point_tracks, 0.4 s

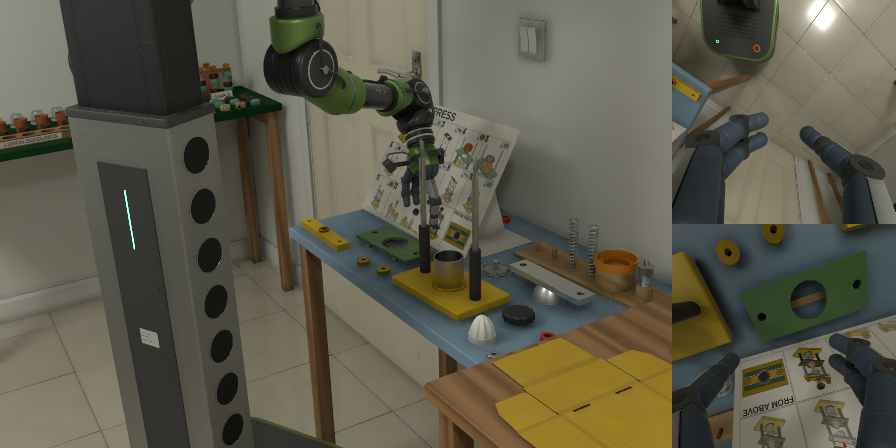R 184 -30 1746, 4 88 46, -33 -43 84, 92, tips 0 -55 145, 12 54 147, -12 54 147. L -401 -330 1959, 7 93 36, -87 -13 48, 32, tips 0 25 146, 12 -24 146, -12 -24 146. Base. Camera 732, -7 -93 -37
0: (421.8, 157.0, 1.691)
1: (432.7, 219.9, 1.699)
2: (410.4, 198.3, 1.794)
3: (0.000, -0.055, 0.145)
4: (0.012, 0.054, 0.147)
5: (-0.012, 0.054, 0.147)
10: (160.5, 34.5, 1.916)
11: (159.4, 84.8, 1.972)
12: (176.1, 85.7, 1.947)
13: (0.000, 0.025, 0.146)
14: (0.012, -0.024, 0.146)
15: (-0.012, -0.024, 0.146)
base: (0.000, 0.000, 0.000)

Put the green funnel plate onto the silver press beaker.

0: (413.6, 156.8, 1.714)
1: (434.6, 215.5, 1.733)
2: (389.8, 203.3, 1.795)
3: (0.000, -0.056, 0.145)
5: (-0.012, 0.055, 0.147)
10: (160.5, 34.5, 1.916)
11: (159.4, 84.8, 1.972)
12: (176.2, 85.7, 1.947)
13: (0.000, 0.025, 0.145)
14: (0.012, -0.024, 0.147)
15: (-0.012, -0.024, 0.147)
